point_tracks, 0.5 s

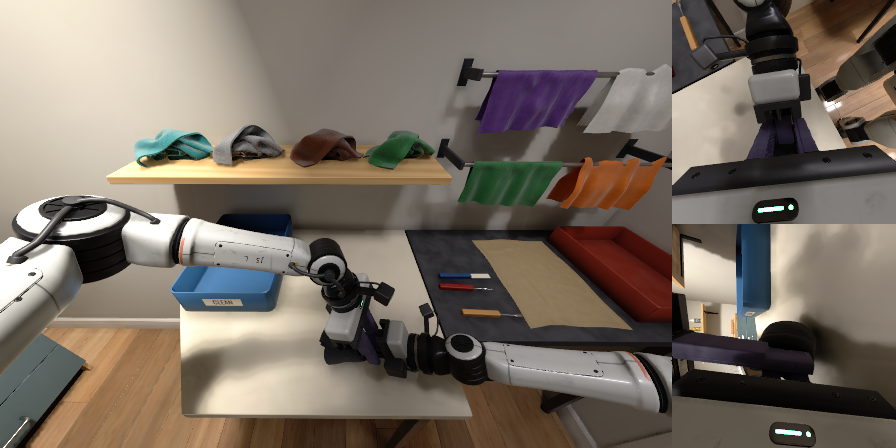R 5 273 519, -85 15 50, 40 80 44, 8. L 84 269 481, 39 81 44, -33 57 -75, 28. Base. Head 0 38. Camera 576, 0 -79 -61
0: (387.4, 347.1, 0.459)
1: (334.8, 337.3, 0.513)
2: (339.6, 344.1, 0.525)
10: (354.4, 313.3, 0.428)
11: (371.8, 360.1, 0.463)
12: (376.4, 337.8, 0.499)
base: (0.000, 0.000, 0.000)
head: (-0.002, 0.659)

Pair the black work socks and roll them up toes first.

0: (389.1, 347.6, 0.457)
1: (336.0, 337.4, 0.511)
2: (340.9, 344.6, 0.523)
10: (354.5, 314.8, 0.429)
11: (371.9, 361.2, 0.464)
12: (376.4, 338.9, 0.501)
